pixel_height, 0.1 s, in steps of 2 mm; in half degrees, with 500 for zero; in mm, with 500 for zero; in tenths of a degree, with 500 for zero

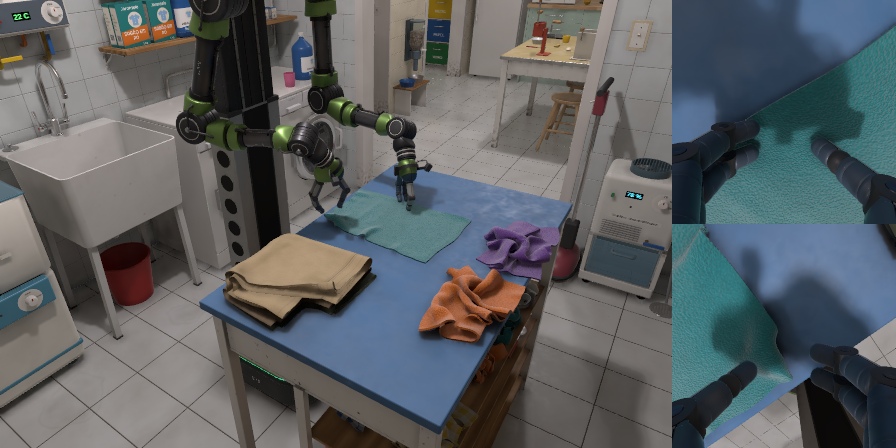R -42 707 1316, -1 100 0, -94 -1 -35, 45, tips 0 -32 146, 12 30 146, -12 30 146. L 205 759 1423, 0 100 0, 17 0 -98, 44, tips 0 32 145, 12 -29 146, -12 -28 146. Base. Camera 1638, -2 51 86, 100 3 0

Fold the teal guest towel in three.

R329204466t500500499i500500500m500500500 L407196444500500500503t500500500i500497500m500496501 B500500500
